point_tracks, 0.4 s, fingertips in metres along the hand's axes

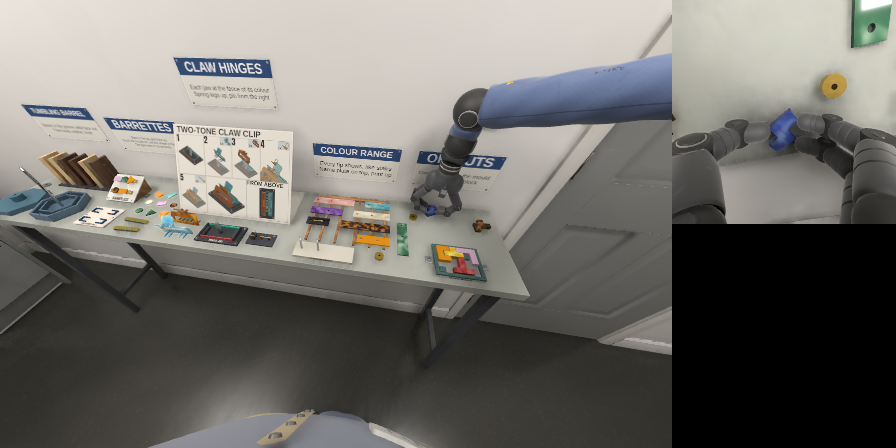R 343 -46 809, 1 66 75, -90 -31 29, 30, tips 0 -28 158, 15 24 160, -15 24 160. Base. Camera 541, 0 -72 -69
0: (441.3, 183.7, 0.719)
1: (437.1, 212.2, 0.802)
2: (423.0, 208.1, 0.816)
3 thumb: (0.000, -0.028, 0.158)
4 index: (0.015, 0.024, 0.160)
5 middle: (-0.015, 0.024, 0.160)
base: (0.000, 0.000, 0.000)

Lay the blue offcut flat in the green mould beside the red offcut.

0: (443.3, 182.9, 0.704)
1: (436.5, 211.4, 0.788)
2: (426.4, 208.5, 0.798)
3 thumb: (0.000, -0.025, 0.157)
4 index: (0.015, 0.022, 0.159)
5 middle: (-0.015, 0.022, 0.159)
